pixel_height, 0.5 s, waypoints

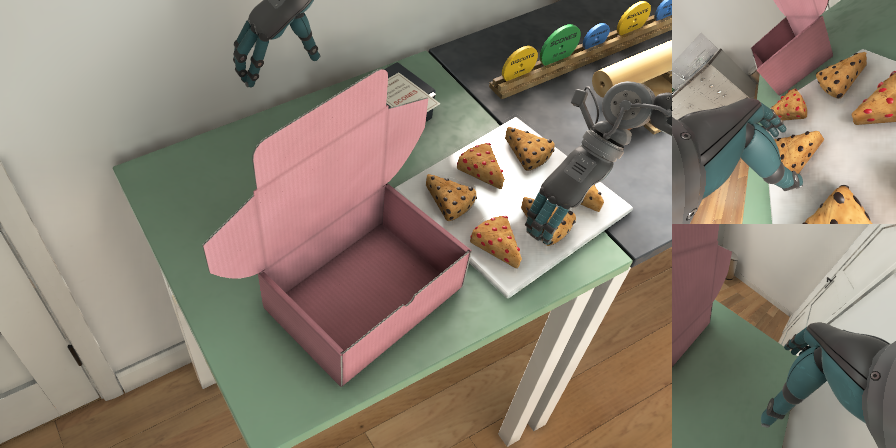R -90 762 919, 0 100 0, -87 0 -49, 96, tips 15 -12 123, 21 106 124, 4 106 125, -13 107 122. L 358 966 776, 1 100 0, 75 0 67, 73, tips 15 -3 124, 21 -90 125, 4 -91 125, -12 -91 122. Base. Camera 1009, 0 79 62, 100 1 0

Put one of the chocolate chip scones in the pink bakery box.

R281065247 L549217036500500500490t500495500i500505500m500505500r500505500
